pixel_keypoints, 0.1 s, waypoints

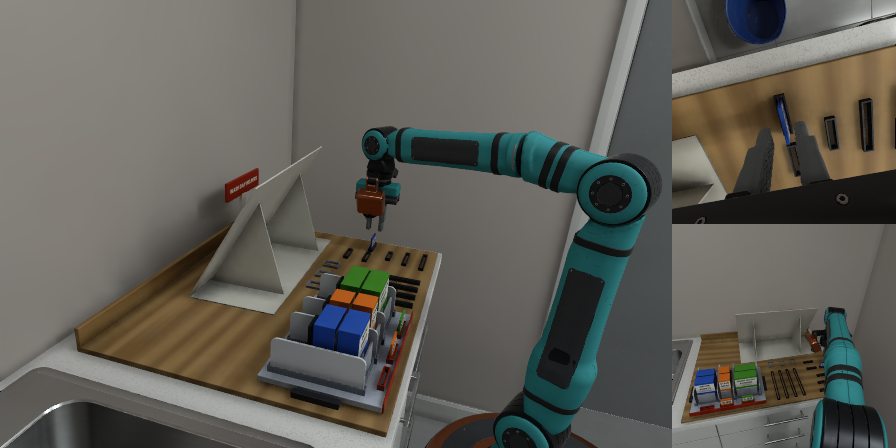R 105 5 1330, -6 93 35, 95 16 -26, 22. Base. Camera 554, 6 -93 -36

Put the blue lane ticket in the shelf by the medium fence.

R542442503530503501545507501 B500500500
